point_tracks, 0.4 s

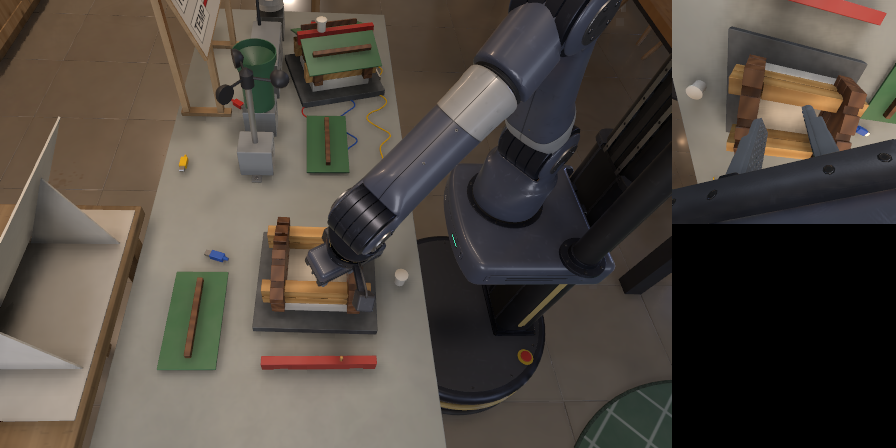R 0 83 760, -15 39 91, -86 39 -31, 41. Base. Camera 839, 5 -57 -82
0: (347.3, 247.2, 0.652)
1: (350.3, 264.1, 0.770)
2: (319.3, 279.5, 0.751)
base: (0.000, 0.000, 0.000)

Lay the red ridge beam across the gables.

0: (345.2, 273.2, 0.647)
1: (336.4, 279.1, 0.768)
2: (311.1, 302.2, 0.742)
